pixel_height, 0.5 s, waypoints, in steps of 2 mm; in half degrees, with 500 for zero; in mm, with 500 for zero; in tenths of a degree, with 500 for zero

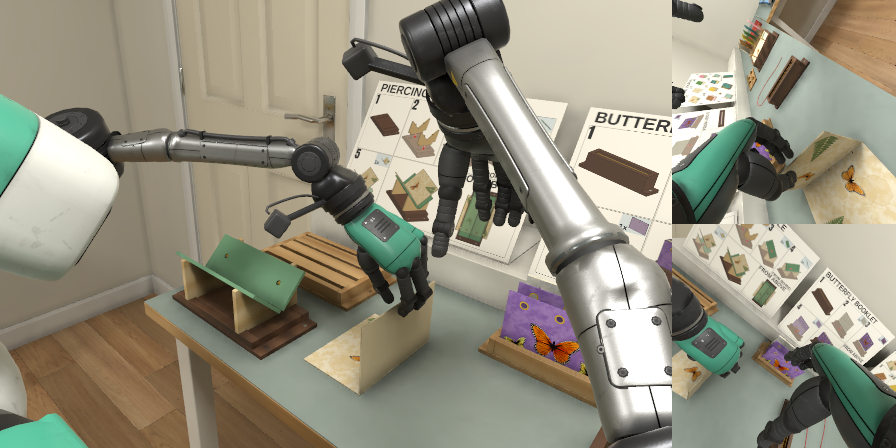R 142 206 482, 0 100 0, 64 0 77, 96, tips 15 -12 123, 21 106 124, 4 106 125, -13 107 122, -28 104 102. L 89 360 585, 23 94 26, -73 -1 68, 15, tips 15 -32 124, 24 -62 125, 7 -62 125, -10 -41 66, -22 -39 59. Base. Camera 1278, 1 39 92, 100 -1 0

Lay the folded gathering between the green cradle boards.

R466227536 L398311447500500500485t500492500i500507500m500510500l501500500 B500500500
